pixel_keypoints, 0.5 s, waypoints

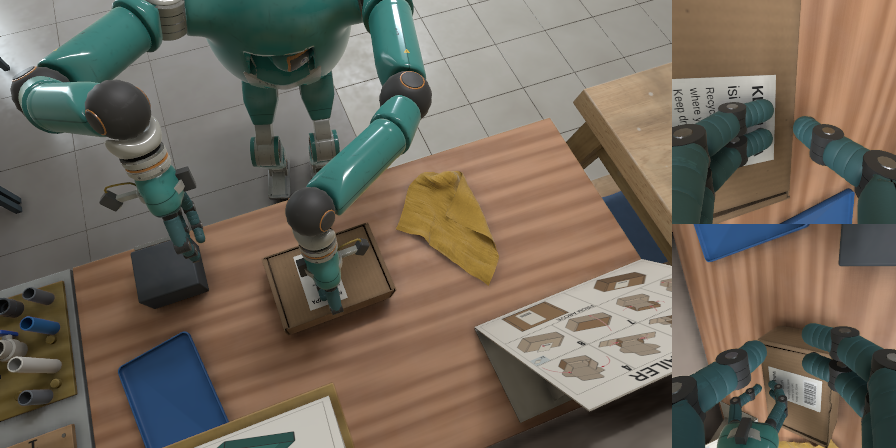R -232 34 652, 16 75 64, -30 -58 76, 24, tips 0 -21 145, 12 20 146, -12 20 146. L -8 141 756, 12 68 73, 30 67 -68, 14, tips 0 15 145, 12 -15 147, -12 -15 147. Base. Camera 1646, 1 -36 -93

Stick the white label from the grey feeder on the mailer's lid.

R323440500357544497356516503t500500500i500500500m500500500 L472561522485626521481609516t500500501i500502499m500500500 B500500500
